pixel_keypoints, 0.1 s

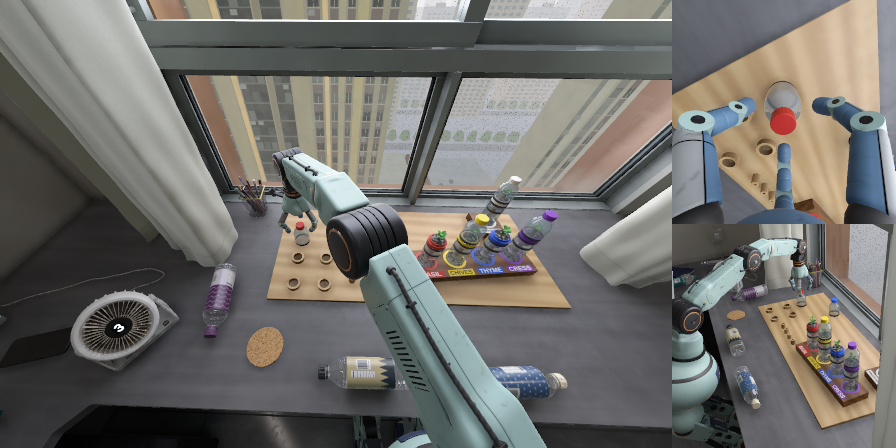R -127 1 790, -1 64 76, 83 -42 37, 72, tips 0 -44 147, 38 22 147, -38 22 147. Base. Camera 691, 0 -67 -74

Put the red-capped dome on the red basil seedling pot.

R460473533452517528476499531t500500500i501500500m499500500
